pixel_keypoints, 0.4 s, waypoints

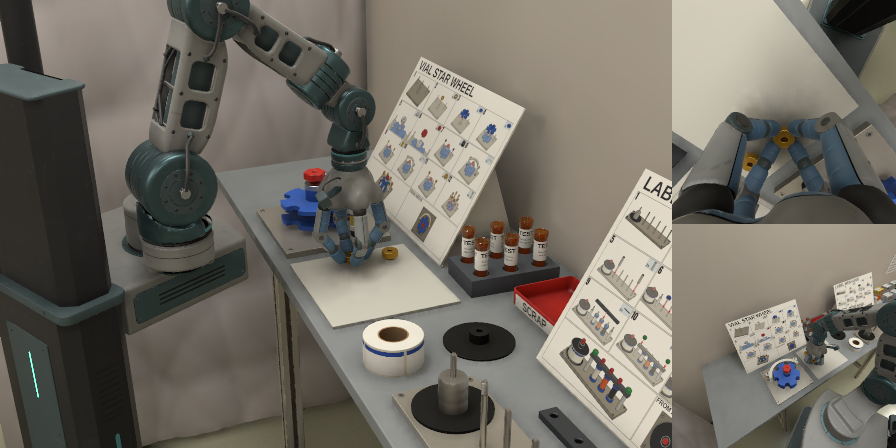R 27 49 1532, 3 91 40, -32 -37 87, 23, tips 0 -20 156, 20 0 157, 0 22 156, -21 0 156. Base. Camera 687, -4 -92 -40

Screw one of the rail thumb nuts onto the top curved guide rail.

R512382513519483517509477507t500507497i487500495m500487495r513500495
